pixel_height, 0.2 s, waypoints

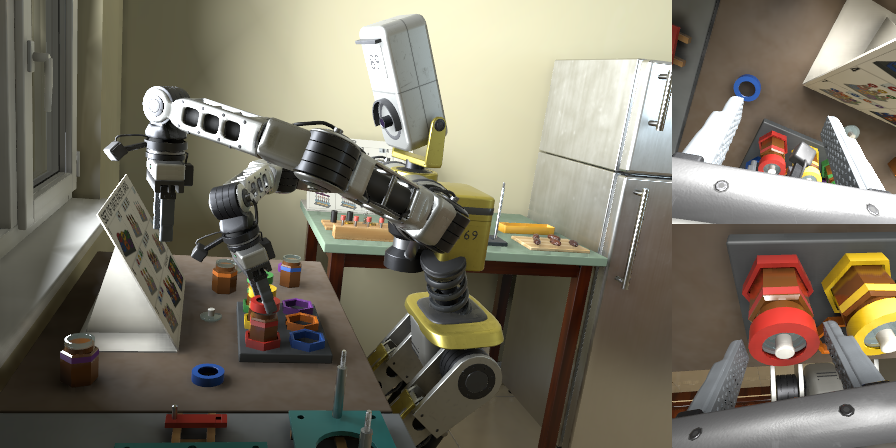R -95 430 1138, 36 92 14, -39 1 92, 66. L -270 282 1040, 0 100 0, -39 0 92, 69. Base. Camera 544, 2 23 97, 99 -10 0

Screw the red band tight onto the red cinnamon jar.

R264299112491457514500 L162227262 B500500500
